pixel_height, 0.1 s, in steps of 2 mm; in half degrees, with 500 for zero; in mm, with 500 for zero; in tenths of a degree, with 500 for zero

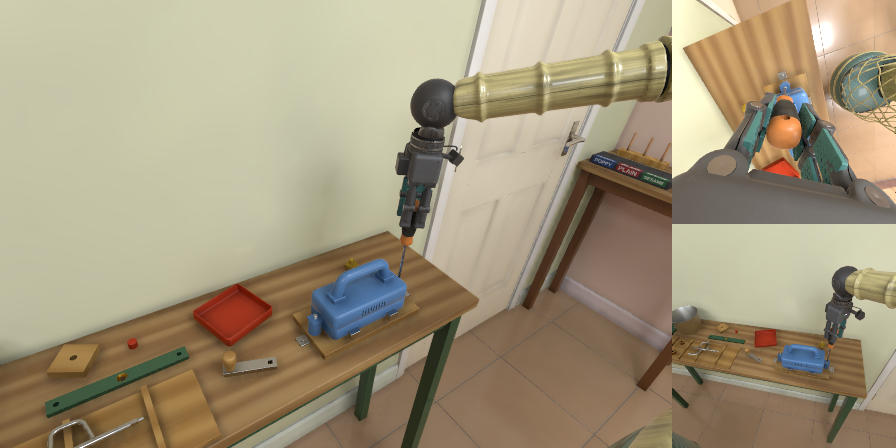R 188 415 714, -1 100 1, -1 1 -100, 32. Base. Camera 1514, 4 53 84, 100 -7 0

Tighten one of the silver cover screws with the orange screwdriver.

R411213550499500500491 B500500500
